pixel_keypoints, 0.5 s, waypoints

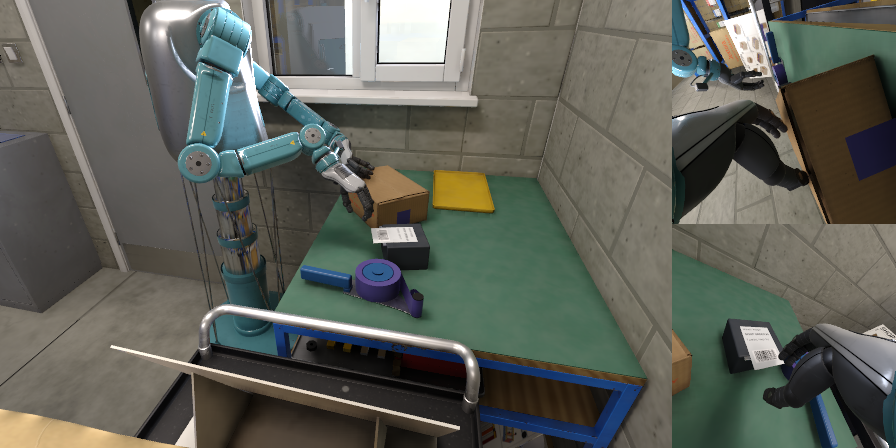R 60 -34 982, 22 83 52, 65 27 -71, 50, tips 15 14 124, 22 79 125, 4 79 126. L 115 -182 1270, 88 47 2, 21 -43 88, 69, tips 15 -5 124, 21 -89 126, 4 -89 125. Base. Camera 1409, -3 -87 -49

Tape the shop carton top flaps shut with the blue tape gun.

R506440467509495475520514455t500499500i500500500m500499500 L502396501533416498530427505t502501500i501499499m501499500 B500500501
